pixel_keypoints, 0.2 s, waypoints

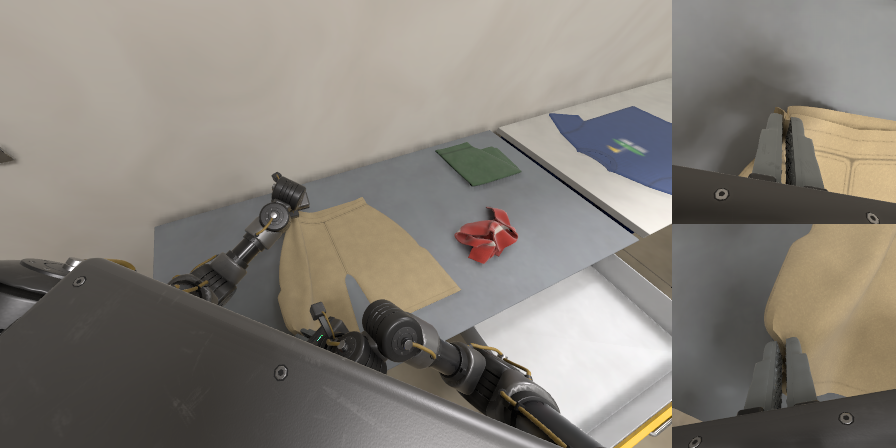R -78 266 566, -55 17 81, 65 -52 55, 6. L -156 -48 848, -14 17 98, 95 -26 18, 6. Base. Head 20 54. Camera 1552, 0 -58 -81

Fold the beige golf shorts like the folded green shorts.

R511667488475660483485644492 L459460492462472492458473495 B500500500 E499500
